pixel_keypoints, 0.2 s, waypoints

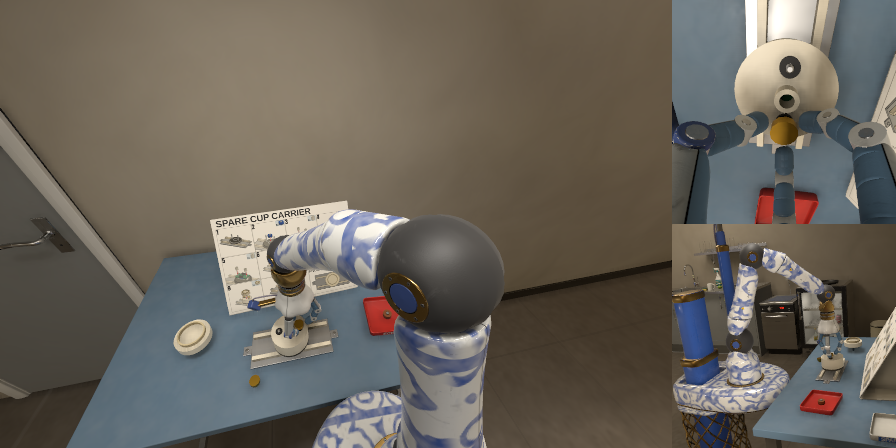R -98 258 624, 0 79 61, 23 -59 77, 31, tips 0 -24 146, 21 11 146, -20 12 146. Base. Camera 678, 0 -80 -60

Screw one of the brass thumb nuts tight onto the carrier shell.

R457604503461658506462635498t500503501i497499501m502498501 B500500500
